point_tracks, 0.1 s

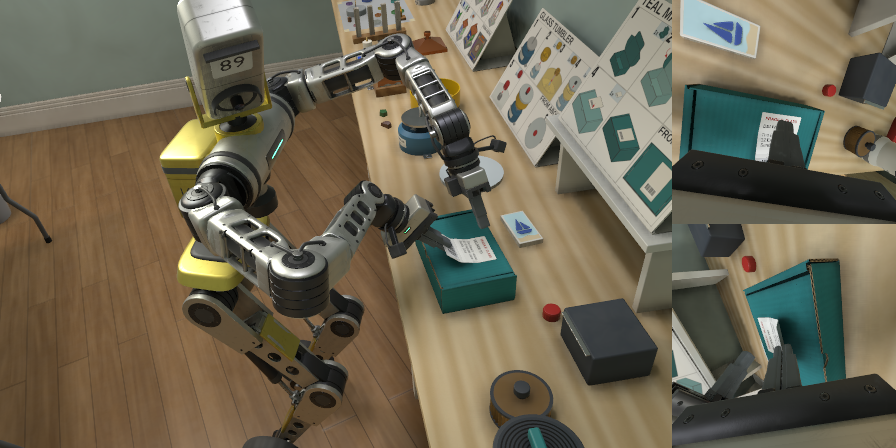R 220 40 1179, 80 40 44, -58 69 44, 0. L 302 -5 1185, 37 89 27, 7 27 -96, 0. Base. Camera 889, -14 -78 -61
0: (398.4, 218.8, 1.126)
1: (445.9, 239.2, 1.175)
2: (439.4, 245.8, 1.183)
10: (464.0, 167.2, 1.152)
11: (483.5, 221.8, 1.175)
12: (480.4, 219.3, 1.194)
base: (0.000, 0.000, 0.000)

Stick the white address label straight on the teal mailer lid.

0: (397.7, 220.5, 1.128)
1: (445.1, 240.8, 1.177)
2: (438.7, 247.3, 1.186)
10: (467.7, 185.3, 1.153)
11: (487.7, 239.5, 1.175)
12: (484.5, 236.7, 1.194)
